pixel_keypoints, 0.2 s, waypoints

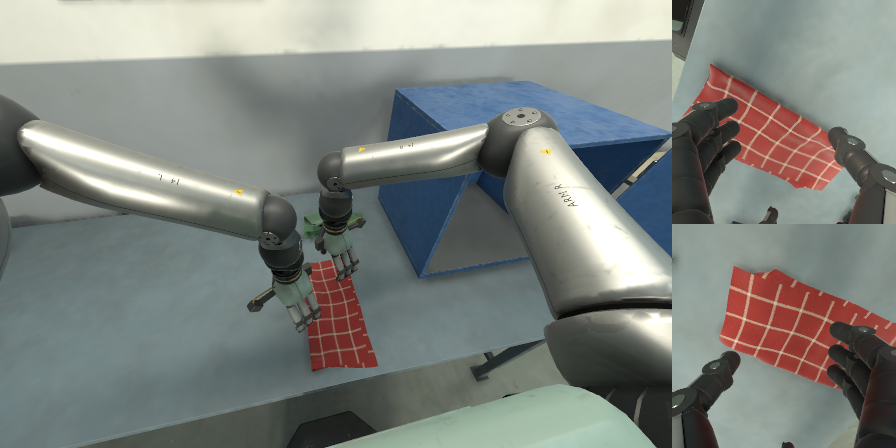R -6 108 683, -2 69 72, 62 58 -53, 83, tips 0 -51 145, 23 50 147, 0 50 147, -23 49 146. L -101 203 589, -1 70 72, -63 -56 54, 83, tips 0 52 145, 23 -50 146, 0 -49 146, -23 -49 146. Base. Head -12 45. Camera 693, 0 -71 -71

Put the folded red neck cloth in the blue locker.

R504520480493539490512582472t500500500i500500500m500500500r500500500 L456572515454586520472639504t500500500i500500500m500500500r500500500 B500500500
